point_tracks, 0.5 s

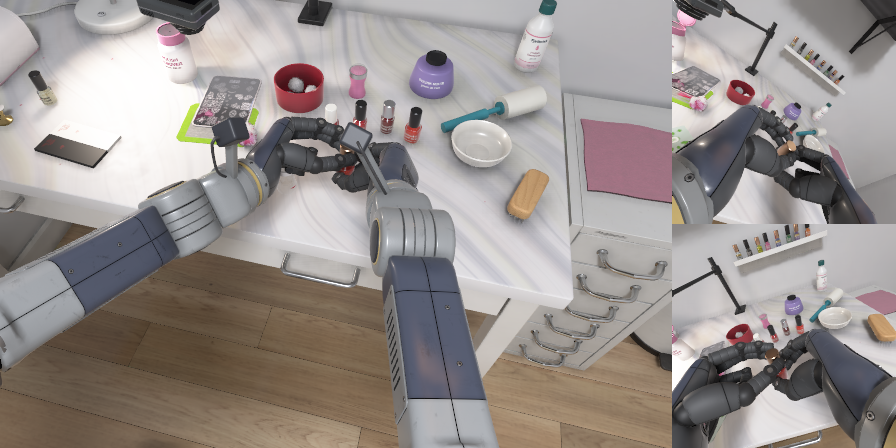R 18 -73 652, -58 -5 81, 66 -60 44, 17, tips 15 31 124, 24 63 126, 6 62 125, -10 43 56, -22 42 51. L 10 -98 627, 93 3 38, 22 79 -58, 14, tips 15 -30 124, 24 -60 125, 6 -60 125, -10 -41 57, -21 -41 52. Camera 585, 1 -59 -81
0: (409.5, 166.0, 0.554)
1: (338.8, 177.9, 0.644)
2: (356.4, 162.9, 0.660)
3: (0.015, 0.031, 0.124)
4: (0.024, 0.063, 0.126)
5: (0.006, 0.062, 0.125)
6: (-0.010, 0.043, 0.056)
7: (-0.022, 0.042, 0.051)
10: (253.0, 140.7, 0.582)
11: (345.5, 158.1, 0.617)
12: (339.7, 140.1, 0.637)
13: (0.015, -0.030, 0.124)
14: (0.024, -0.060, 0.125)
15: (0.006, -0.060, 0.125)
16: (-0.010, -0.041, 0.057)
17: (-0.021, -0.041, 0.052)

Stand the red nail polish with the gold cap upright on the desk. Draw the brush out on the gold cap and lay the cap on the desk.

0: (396.5, 179.6, 0.546)
1: (340.6, 174.6, 0.647)
2: (353.9, 168.0, 0.655)
3: (0.016, 0.045, 0.119)
4: (0.022, 0.053, 0.122)
5: (0.005, 0.055, 0.122)
10: (258.8, 160.4, 0.564)
11: (347.0, 156.1, 0.619)
12: (340.0, 146.3, 0.629)
13: (0.016, -0.043, 0.120)
14: (0.022, -0.052, 0.122)
15: (0.006, -0.055, 0.123)
16: (-0.011, -0.042, 0.056)
17: (-0.021, -0.041, 0.051)
